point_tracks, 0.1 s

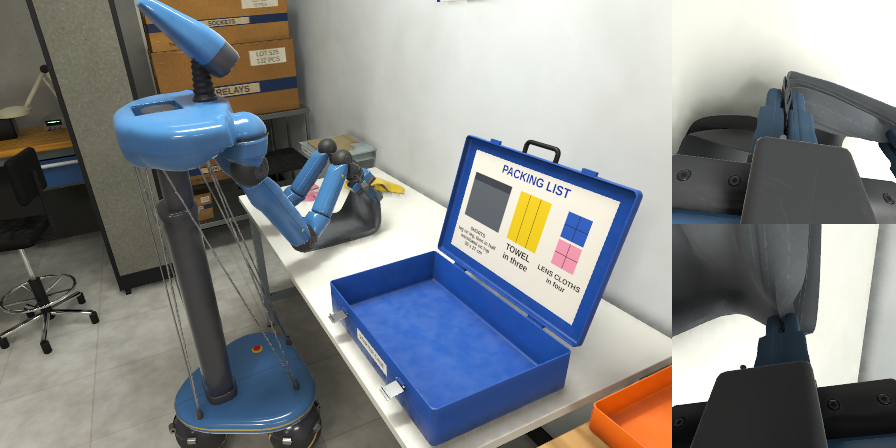R 151 -102 1806, 57 59 57, 69 -72 6, 3. L 105 -159 1917, 62 62 48, 44 23 -87, 8. Base. Camera 850, -7 -90 -43
0: (356.9, 177.0, 1.738)
1: (371.7, 199.1, 1.806)
2: (375.7, 194.8, 1.807)
10: (342.6, 164.7, 1.859)
11: (362.1, 185.0, 1.905)
12: (358.9, 183.9, 1.929)
base: (0.000, 0.000, 0.000)

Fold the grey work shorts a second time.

0: (355.5, 176.6, 1.734)
1: (370.4, 198.6, 1.802)
2: (374.7, 194.1, 1.803)
10: (341.2, 164.2, 1.855)
11: (360.8, 184.3, 1.901)
12: (357.7, 183.3, 1.924)
base: (-0.043, 0.001, 0.000)
